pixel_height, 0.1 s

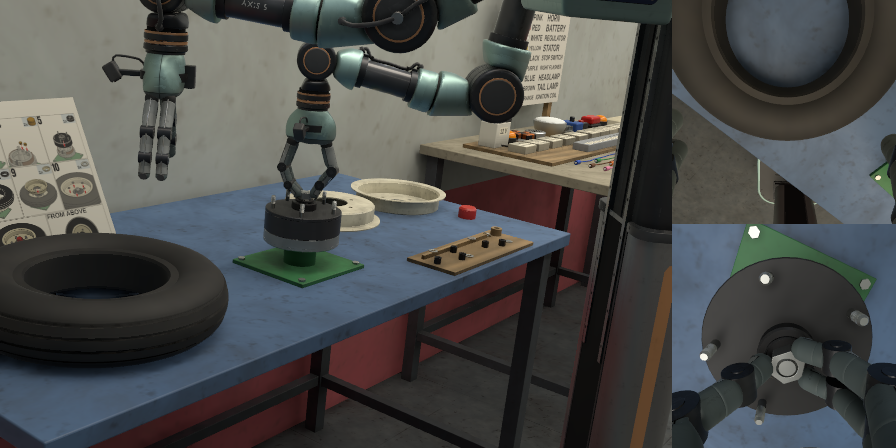R -20 380 1574, 0 100 0, -98 1 22, 13, tips 0 -16 145, 12 13 146, -12 17 146. L -222 272 1236, 0 100 0, -3 0 100, 126, tips 0 75 145, 12 -74 147, -12 -74 147. Base. Camera 528, 2 27 96, 100 -9 0

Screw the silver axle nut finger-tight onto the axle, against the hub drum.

R305188147501558500487t500513495i500494498m500489496 L161157256 B500500500
